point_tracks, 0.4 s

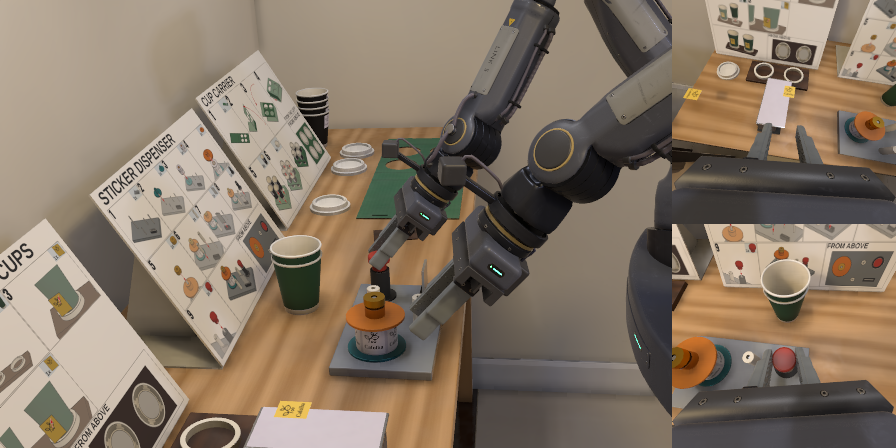R 65 47 1311, -58 75 32, 0 -39 92, 32. L 93 97 906, -61 70 36, 9 -39 92, 34. Base. Camera 1444, -7 -92 -39
0: (425.8, 194.1, 1.273)
1: (378.1, 260.7, 1.287)
2: (376.7, 246.6, 1.334)
10: (499.9, 235.6, 0.862)
11: (422.6, 302.7, 0.930)
12: (422.6, 327.6, 0.881)
base: (0.000, 0.000, 0.000)

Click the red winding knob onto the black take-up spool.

0: (425.5, 193.7, 1.273)
1: (378.1, 262.7, 1.280)
2: (376.3, 244.2, 1.342)
10: (500.1, 235.8, 0.862)
11: (422.8, 302.8, 0.930)
12: (422.8, 327.8, 0.881)
